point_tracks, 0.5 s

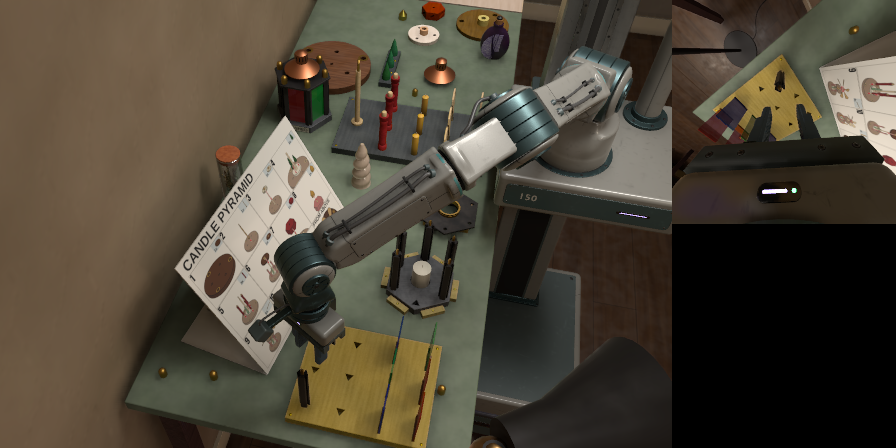R -40 201 1109, 1 65 76, -72 -52 45, 35. Base. Camera 1145, 0 -65 -76
0: (307.0, 305.6, 1.017)
1: (322.2, 356.8, 1.096)
2: (298.4, 336.2, 1.121)
base: (0.000, 0.000, 0.000)

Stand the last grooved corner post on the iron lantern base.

0: (298.6, 343.0, 1.057)
1: (313.5, 390.2, 1.136)
2: (290.6, 369.7, 1.161)
